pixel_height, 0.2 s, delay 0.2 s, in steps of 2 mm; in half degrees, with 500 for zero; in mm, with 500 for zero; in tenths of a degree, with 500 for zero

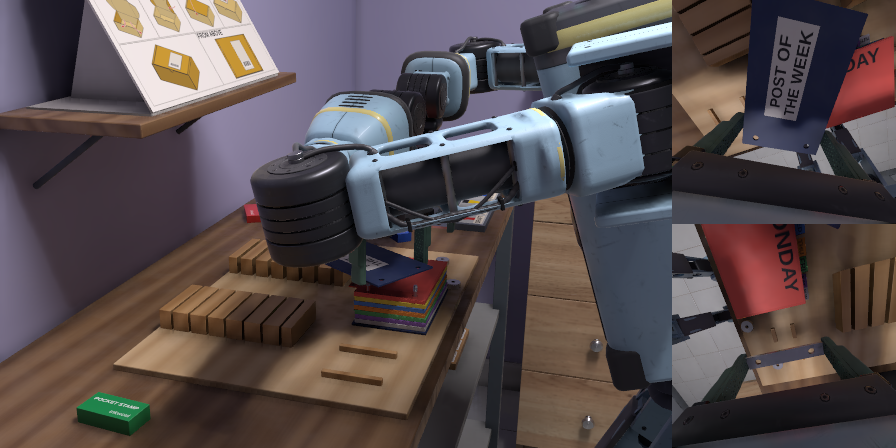R 135 400 1245, 0 100 0, -95 0 31, 99. L 75 394 1026, 0 100 0, 79 0 61, 104. Base. Camera 1357, 0 31 95, 100 0 0

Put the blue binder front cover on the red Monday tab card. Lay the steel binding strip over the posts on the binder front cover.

R417220479500500500490 L392260482500534500490
